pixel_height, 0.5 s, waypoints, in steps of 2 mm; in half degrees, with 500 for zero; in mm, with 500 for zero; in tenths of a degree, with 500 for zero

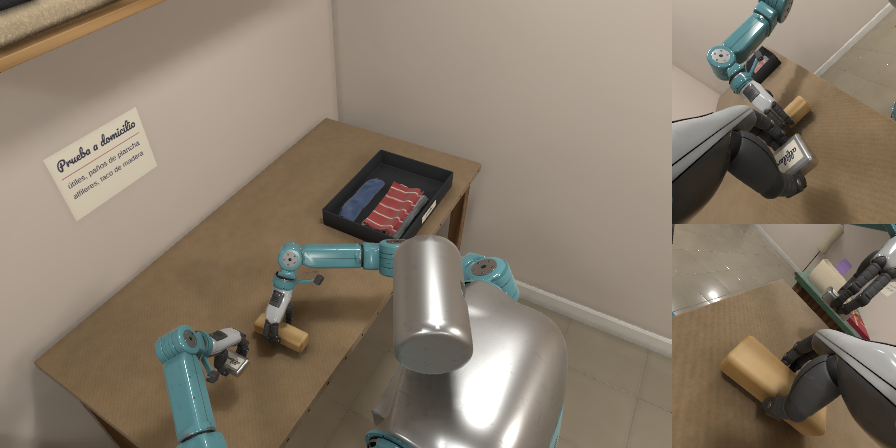R -213 1156 827, 1 100 0, -51 0 -86, 44, tips 15 19 124, 21 77 125, 4 78 124. L -309 1064 674, 0 100 0, -52 0 -85, 45, tips 15 -17 124, 21 -77 125, 4 -78 125. Base. Camera 2006, -4 68 74, 100 6 0

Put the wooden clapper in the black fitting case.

R278289482500504501485t503528493i499480496m500492498 L233361471500500500485t501485497i500510498m500505499
